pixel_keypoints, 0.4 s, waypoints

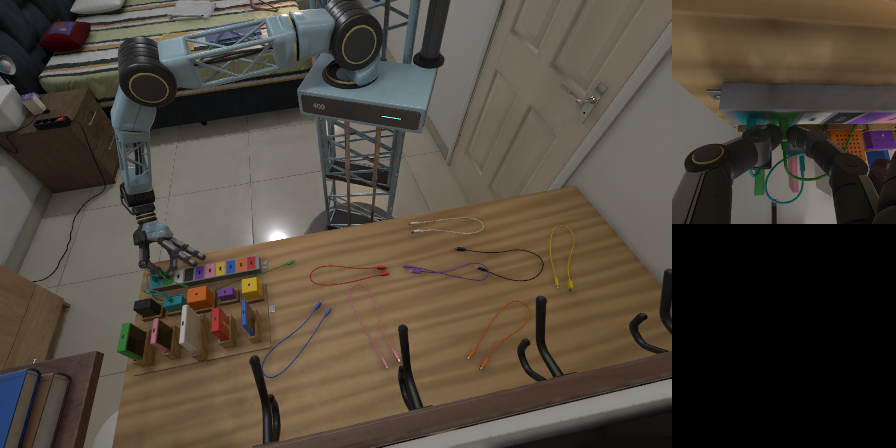R -585 164 1095, 27 96 9, 96 -27 5, 1, tips 0 -13 174, 30 125 157, 0 11 178, -30 114 166. Camera 1016, -4 -58 -81

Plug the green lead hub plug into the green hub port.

R318520499328570500331570499t500499500i500501500m500500501r500501500
